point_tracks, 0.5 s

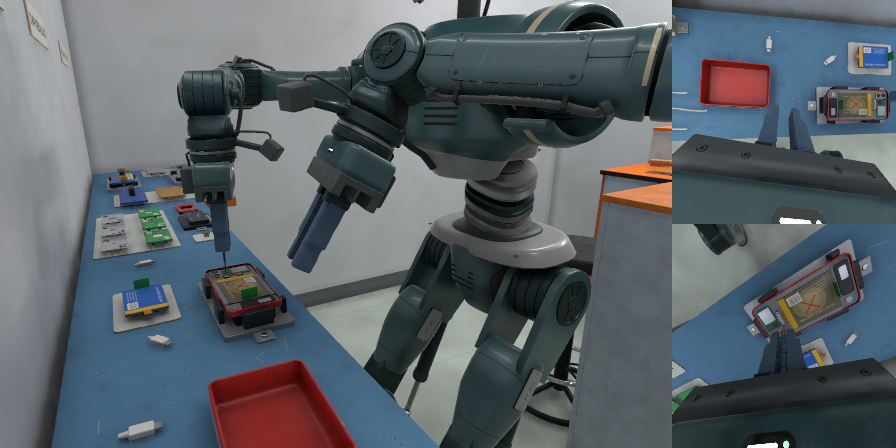R -168 25 655, 3 96 28, 17 27 -95, 9. L -34 31 451, -47 88 13, -25 -27 93, 16. Base. Camera 290, -2 -96 -28
0: (212.9, 159.2, 0.621)
1: (222.3, 237.2, 0.668)
2: (220.9, 243.3, 0.641)
10: (357.7, 147.8, 0.435)
11: (299.0, 247.8, 0.468)
12: (305.4, 259.5, 0.434)
base: (0.000, 0.000, 0.000)

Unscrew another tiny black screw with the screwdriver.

0: (213.0, 159.2, 0.620)
1: (227.8, 238.7, 0.661)
2: (215.3, 241.7, 0.649)
10: (357.7, 148.0, 0.435)
11: (299.0, 248.0, 0.467)
12: (305.4, 259.8, 0.434)
